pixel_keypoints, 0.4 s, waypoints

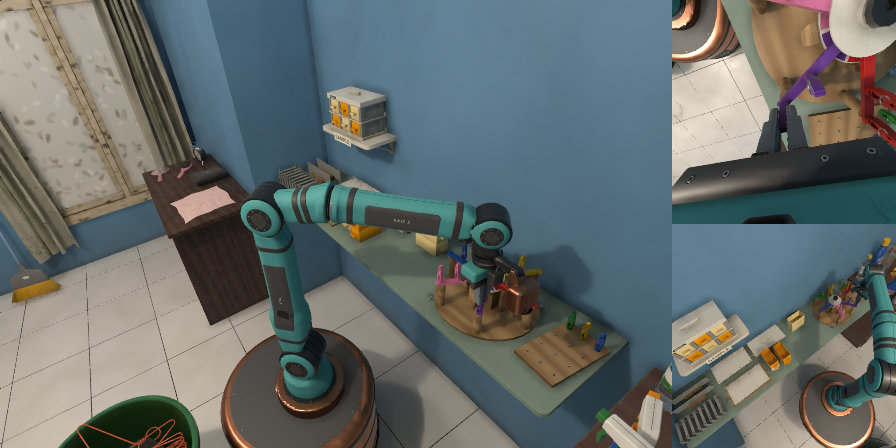R 373 190 955, 12 83 54, 89 -33 32, 9. Base. Camera 1718, -11 -83 -55

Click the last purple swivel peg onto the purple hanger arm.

R647562510640618511645613508 B500500500
